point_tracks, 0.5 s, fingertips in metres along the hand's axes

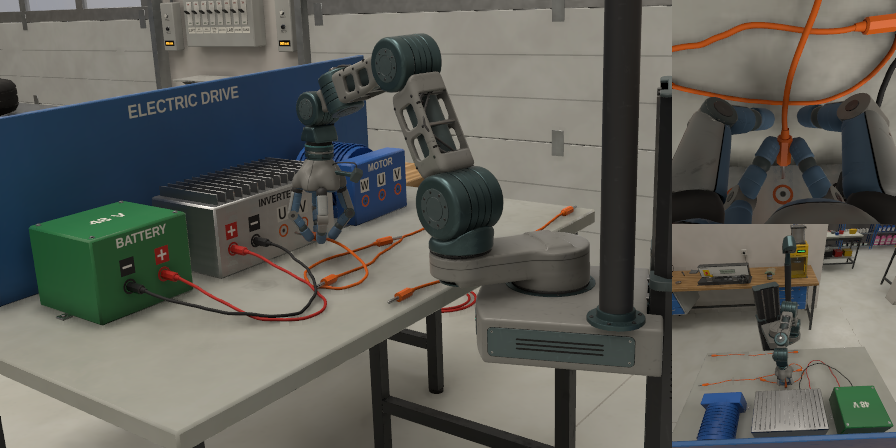R -34 19 1871, 0 97 24, -99 3 -12, 29, tips 0 -27 155, 32 0 154, 0 21 157, -19 0 157. Base. Camera 1431, -6 -96 -27
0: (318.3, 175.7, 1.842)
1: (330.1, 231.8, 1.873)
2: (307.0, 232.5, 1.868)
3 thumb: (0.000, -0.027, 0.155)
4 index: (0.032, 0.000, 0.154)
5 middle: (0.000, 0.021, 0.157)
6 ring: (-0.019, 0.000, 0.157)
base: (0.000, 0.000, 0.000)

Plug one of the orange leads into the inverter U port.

0: (311.7, 174.9, 1.851)
1: (319.8, 230.8, 1.883)
2: (303.8, 231.2, 1.879)
5 middle: (0.000, -0.024, 0.122)
6 ring: (0.025, 0.000, 0.122)
